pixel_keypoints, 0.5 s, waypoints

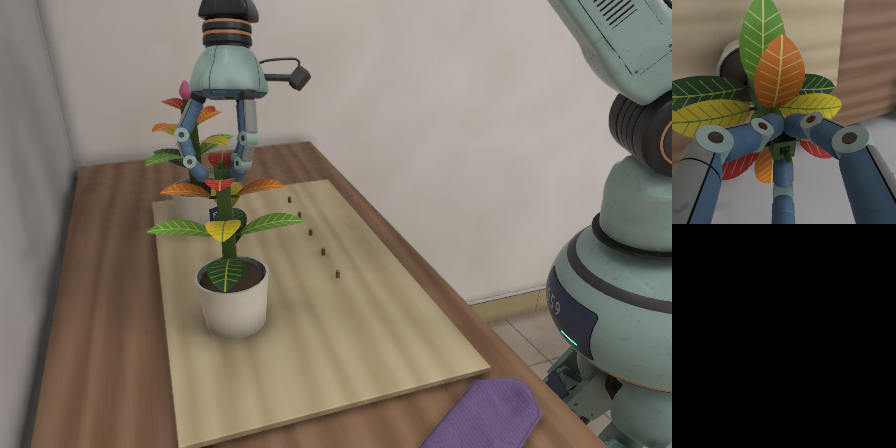R -132 -69 697, 1 99 14, -30 14 -94, 20, tips 0 -9 147, 7 4 147, -32 18 146. Base. Camera 499, 0 -89 -45

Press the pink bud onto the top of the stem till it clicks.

R392223546407363574382364523t500470500i526515500m499501500
